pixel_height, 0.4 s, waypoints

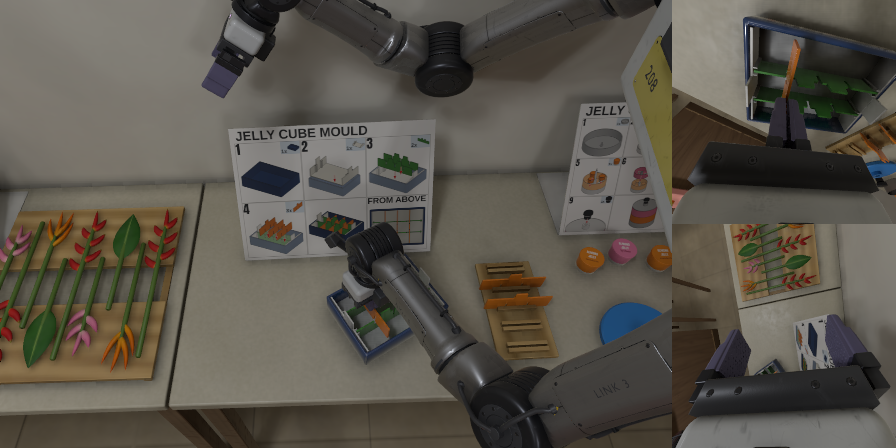R -195 501 673, -60 78 -16, -3 17 99, 94. L 49 855 442, -1 100 0, 85 1 53, 2. Base. Camera 960, -1 81 59, 100 2 0

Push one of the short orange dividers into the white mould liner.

R220069459 L368302087500500500498 B500500500
